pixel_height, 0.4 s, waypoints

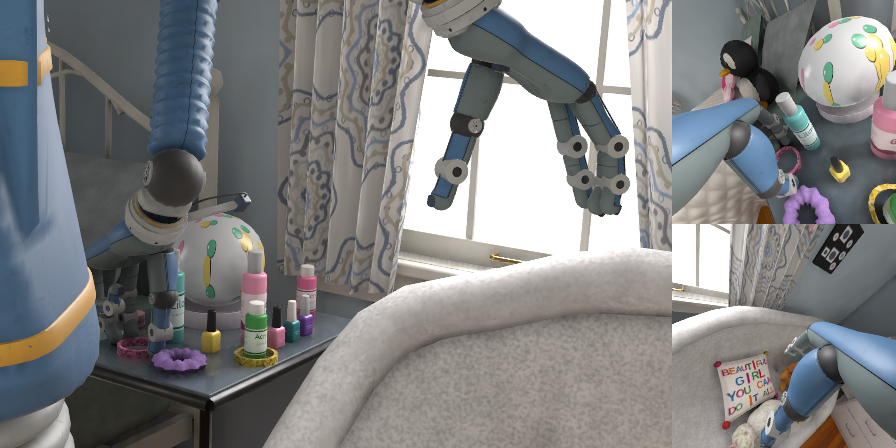R 222 233 1268, 0 100 0, 97 0 23, 154, tips 26 -17 196, 37 167 199, 7 168 200, -22 168 194. L -282 558 1660, 3 100 3, 68 0 -73, 68, tips 26 -27 198, 42 -121 200, 12 -122 199, -18 -65 105. Camera 585, 1 22 98, 100 -5 0

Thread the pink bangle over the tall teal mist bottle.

R517191353 L138336024500499500498t500498500i499502500m499501501r500500501
